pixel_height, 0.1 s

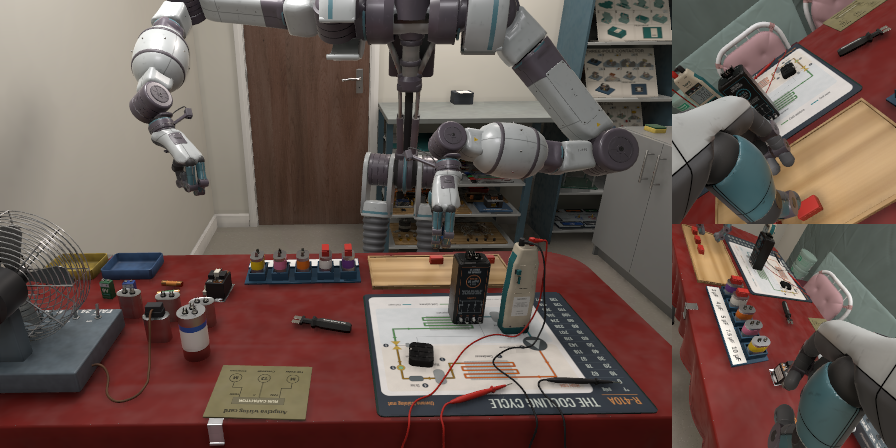R -378 405 1156, -1 100 -1, 70 0 -71, 10, tips 24 37 133, 26 80 136, 8 54 93. L 259 508 1098, -1 100 1, 3 -1 100, 30, tips 21 -32 153, 33 -83 154, 9 -83 155. Base. Camera 600, 0 39 92, 100 1 0

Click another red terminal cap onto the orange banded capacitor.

R191193194t500500500i500500500m500500499 L438242068499496498501t500500500i500500500m500499499 B500500500
